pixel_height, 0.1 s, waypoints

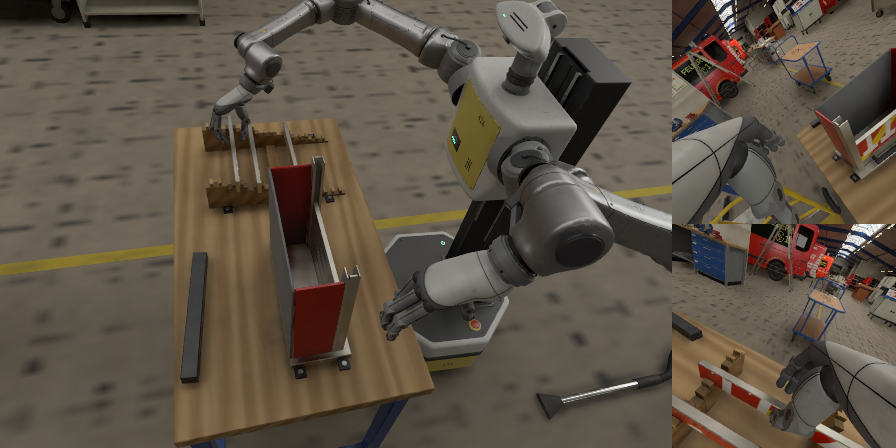R -221 831 1010, 7 97 -25, -97 0 -26, 30, tips 15 28 134, 25 74 135, 6 74 135, -12 74 132. L 188 566 322, 0 100 0, 99 0 16, 104, tips 9 10 133, 25 -112 135, 6 -113 135, -11 -113 131. Base. Camera 970, 7 76 65, 100 -9 0

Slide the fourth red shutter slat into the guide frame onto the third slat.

R232139134500500500496t501504500i500497500m500496500r500495500 L427312403500500500500
